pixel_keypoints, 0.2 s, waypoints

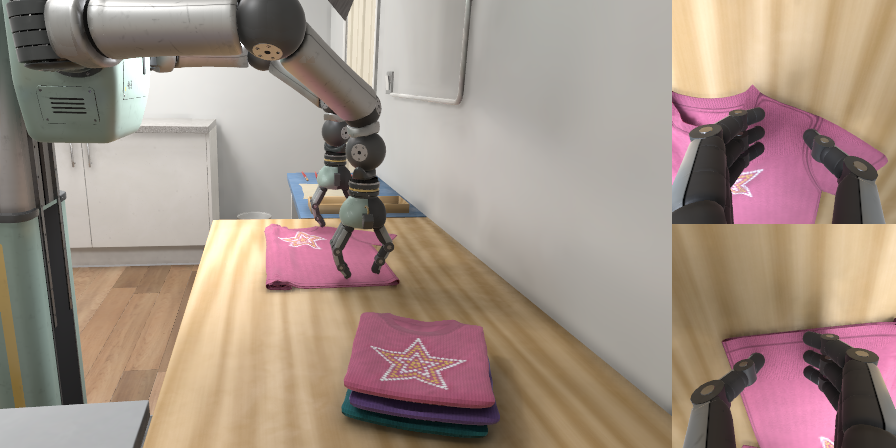R 50 85 1052, -3 96 27, -99 1 -13, 44, tips 0 -32 145, 23 30 147, 0 30 146, -23 30 147. L -8 -14 1405, -4 96 26, 99 0 14, 44, tips 0 32 145, 23 -30 147, 0 -30 147, -23 -30 146. Base. Camera 398, 3 -96 -27

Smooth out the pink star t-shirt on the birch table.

R526483502541569502507569502t500500500i500500500m500500500r500500500 L497431502508497502481497502i500501500m500500500r500501500 B500500500
